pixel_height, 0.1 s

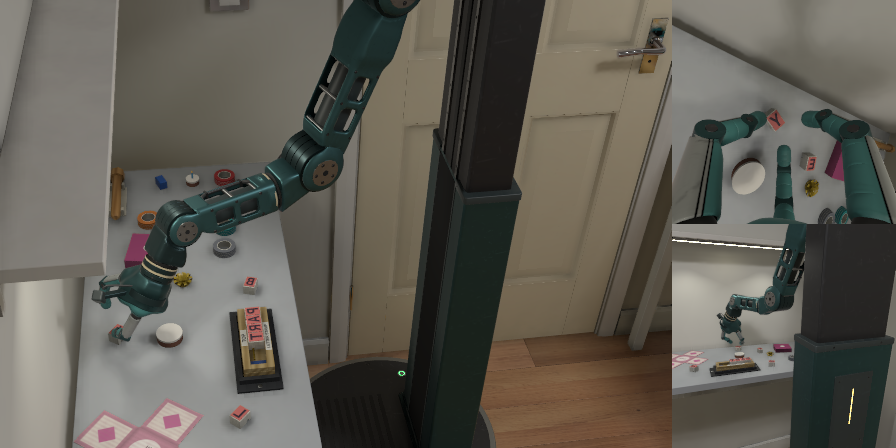R -353 1192 1215, -51 82 26, 2 -28 96, 48, tips 0 -32 153, 28 16 153, -27 16 152. Base. Camera 1258, 2 62 78, 100 -3 0

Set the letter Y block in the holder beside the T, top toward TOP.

R117319050500500500501t500500500i501500500m500500500 B500500500
